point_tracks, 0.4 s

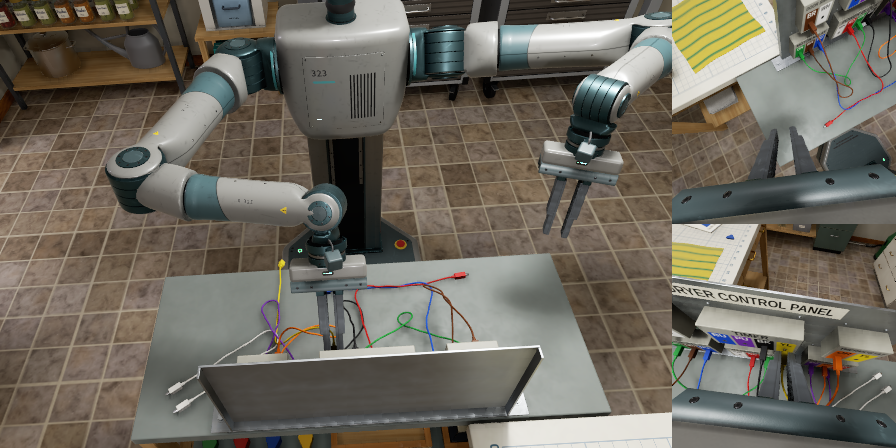R -4 221 899, 6 96 27, -100 6 1, 11. L 429 8 976, -5 84 55, -95 -20 23, 22. Base. Camera 1002, -5 -64 -77
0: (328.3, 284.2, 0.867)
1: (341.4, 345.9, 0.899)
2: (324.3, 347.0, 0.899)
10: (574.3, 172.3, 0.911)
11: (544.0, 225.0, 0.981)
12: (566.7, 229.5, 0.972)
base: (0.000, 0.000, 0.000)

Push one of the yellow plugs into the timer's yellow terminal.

0: (328.5, 291.6, 0.857)
1: (338.7, 354.1, 0.889)
2: (327.4, 354.7, 0.889)
10: (574.2, 172.2, 0.911)
11: (544.0, 224.9, 0.981)
12: (566.6, 229.4, 0.972)
